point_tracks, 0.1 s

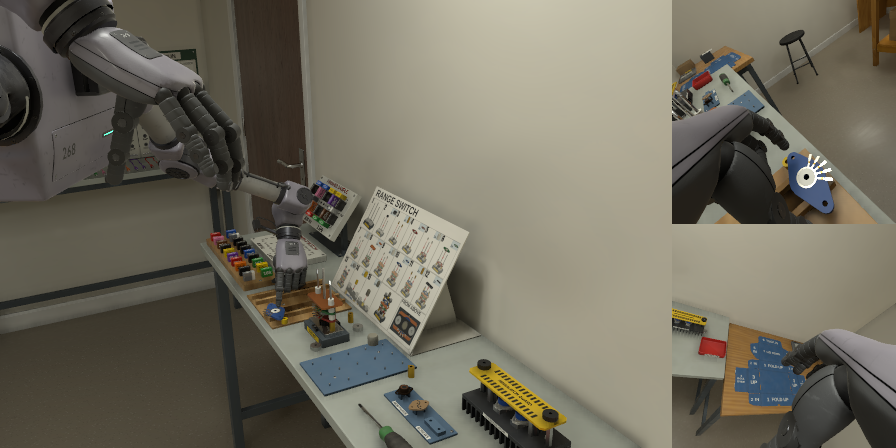R -156 -50 617, 4 94 33, 99 0 -12, 96, tips 15 -12 123, 26 105 124, 5 106 125, -16 106 122, -40 102 103. L -139 176 1607, -13 95 29, -21 -31 93, 52, tips 15 -1 124, 25 -92 125, 5 -43 74, -11 -40 66, -27 -38 59. Base. Camera 752, -4 -94 -33
0: (155.1, 41.4, 0.577)
1: (114.3, 171.7, 0.624)
2: (230.8, 170.4, 0.611)
3: (0.015, -0.012, 0.123)
4: (0.026, 0.105, 0.124)
5: (0.005, 0.106, 0.125)
6: (-0.016, 0.106, 0.122)
7: (-0.040, 0.102, 0.103)
10: (284.3, 248.5, 1.573)
11: (277.4, 287.7, 1.641)
12: (281.0, 299.6, 1.574)
13: (0.015, -0.001, 0.124)
14: (0.025, -0.092, 0.125)
15: (0.005, -0.043, 0.074)
16: (-0.011, -0.040, 0.066)
17: (-0.027, -0.038, 0.059)
base: (0.000, 0.000, 0.000)

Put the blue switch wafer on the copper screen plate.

0: (155.0, 41.6, 0.577)
1: (114.1, 171.9, 0.624)
2: (230.7, 170.6, 0.610)
10: (284.1, 249.1, 1.573)
11: (277.3, 288.2, 1.641)
12: (280.8, 300.2, 1.574)
17: (-0.027, -0.038, 0.058)
